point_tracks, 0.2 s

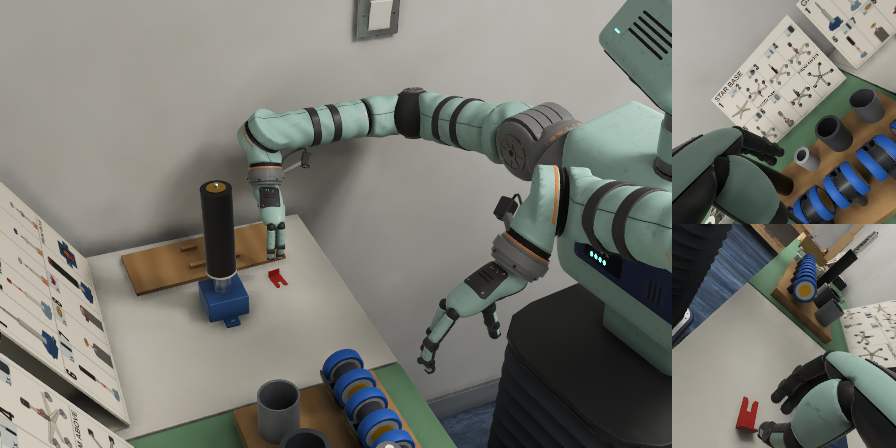R -107 44 1375, -3 83 56, 13 56 -82, 19, tips 13 24 104, 18 55 105, 3 55 105. L 145 141 900, -3 83 56, 87 -26 42, 81, tips 13 10 103, 18 -89 104, 3 -89 105. Base. Camera 873, 3 -83 -56
0: (273.7, 190.0, 1.308)
1: (273.7, 241.4, 1.391)
2: (275.1, 254.2, 1.359)
3: (0.013, 0.024, 0.104)
4: (0.018, 0.055, 0.105)
5: (0.003, 0.055, 0.105)
10: (473.1, 261.6, 0.833)
11: (493.9, 330.3, 0.922)
12: (424.6, 358.7, 0.879)
13: (0.013, 0.010, 0.103)
14: (0.018, -0.089, 0.104)
15: (0.003, -0.089, 0.105)
base: (0.000, 0.000, 0.000)

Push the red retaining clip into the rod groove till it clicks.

0: (273.3, 189.6, 1.307)
1: (273.1, 241.2, 1.390)
2: (276.6, 253.8, 1.359)
3: (0.013, 0.023, 0.104)
10: (473.2, 261.6, 0.833)
11: (494.1, 330.3, 0.921)
12: (424.7, 358.8, 0.879)
